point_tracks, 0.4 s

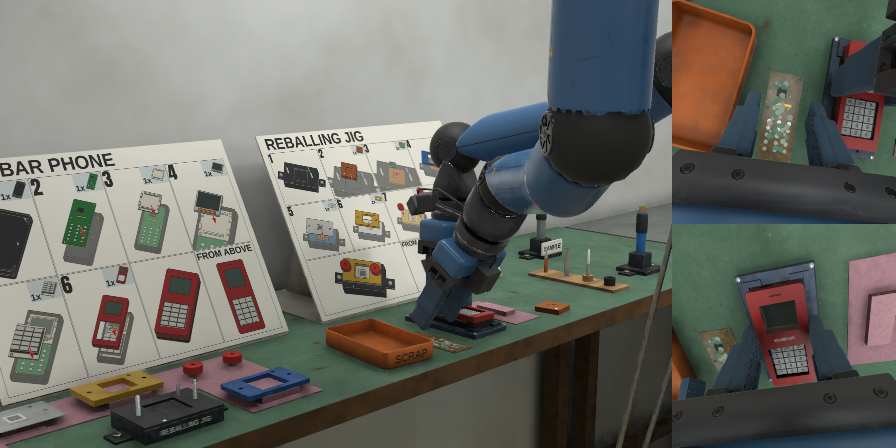R 165 113 1418, -2 99 16, 73 -10 67, 47. L 136 122 1331, -36 77 53, 73 -13 68, 45. Base. Camera 406, 0 -98 -18
0: (452.3, 219.2, 1.398)
1: (433.4, 304.2, 1.395)
2: (463.9, 297.3, 1.440)
10: (472.9, 246.0, 1.267)
11: (450.2, 307.7, 1.354)
12: (418.6, 316.9, 1.309)
base: (0.000, 0.000, 0.000)

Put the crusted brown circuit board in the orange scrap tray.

0: (451.1, 220.7, 1.396)
1: (435.8, 305.3, 1.399)
2: (461.1, 298.7, 1.436)
10: (472.8, 246.1, 1.268)
11: (450.1, 307.7, 1.354)
12: (418.5, 316.9, 1.309)
